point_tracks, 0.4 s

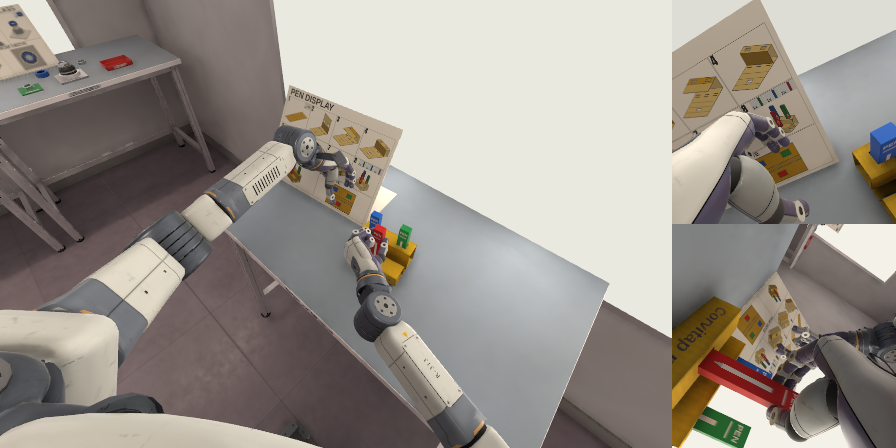R 96 34 728, 56 -51 65, -82 -43 37, 20, tips 15 27 124, 24 62 125, 6 63 125, -10 43 56, -22 42 51. L 13 -89 829, 15 73 67, -57 62 -54, 64, tips 15 -7 124, 23 -86 125, 6 -86 125, -10 -40 66, -21 -40 59. Camera 1557, 0 -66 -75
0: (348.7, 267.8, 0.650)
1: (382.8, 241.2, 0.721)
2: (368.1, 233.6, 0.736)
3: (0.015, 0.027, 0.124)
4: (0.024, 0.062, 0.125)
5: (0.006, 0.063, 0.125)
6: (-0.010, 0.043, 0.056)
7: (-0.022, 0.042, 0.051)
10: (333.1, 151.1, 0.749)
11: (331.0, 199.0, 0.806)
12: (348.5, 181.7, 0.852)
13: (0.015, -0.007, 0.124)
14: (0.023, -0.086, 0.125)
15: (0.006, -0.086, 0.125)
16: (-0.010, -0.040, 0.066)
17: (-0.021, -0.040, 0.059)

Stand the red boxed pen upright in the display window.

0: (348.5, 272.5, 0.666)
1: (379.1, 244.6, 0.740)
2: (370.1, 239.9, 0.749)
3: (0.017, 0.048, 0.118)
4: (0.022, 0.051, 0.121)
5: (0.006, 0.053, 0.121)
7: (-0.021, 0.041, 0.051)
10: (333.1, 151.1, 0.749)
11: (330.9, 199.1, 0.806)
12: (348.5, 181.6, 0.852)
15: (0.006, -0.087, 0.125)
